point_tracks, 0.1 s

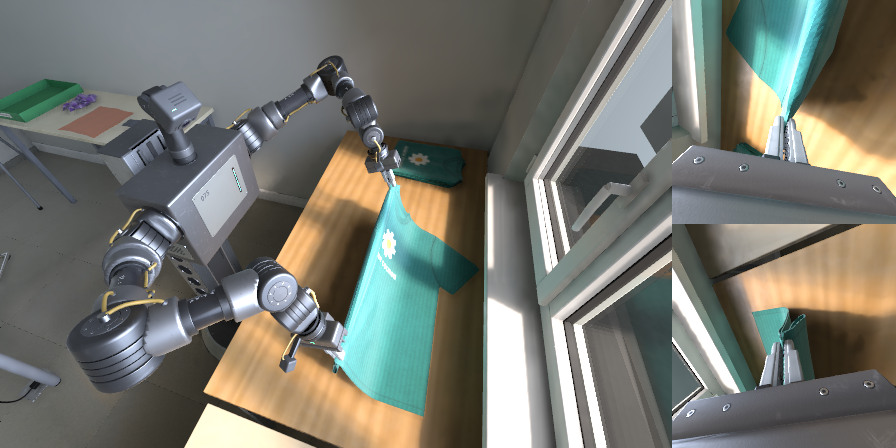R 4 304 710, 43 69 58, -85 8 52, 4. L 201 -148 1102, 43 69 59, -85 9 52, 4. Base. Camera 963, -3 -66 -75
0: (312.4, 327.6, 0.640)
1: (341.2, 353.4, 0.704)
2: (332.3, 352.0, 0.717)
10: (379.1, 155.1, 1.032)
11: (387.4, 182.7, 1.109)
12: (393.6, 181.6, 1.096)
base: (0.000, 0.000, 0.000)

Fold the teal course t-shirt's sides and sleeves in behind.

0: (302.5, 328.4, 0.661)
1: (332.5, 353.7, 0.722)
2: (323.6, 352.3, 0.736)
10: (371.6, 158.7, 1.054)
11: (381.2, 185.5, 1.128)
12: (386.9, 184.5, 1.116)
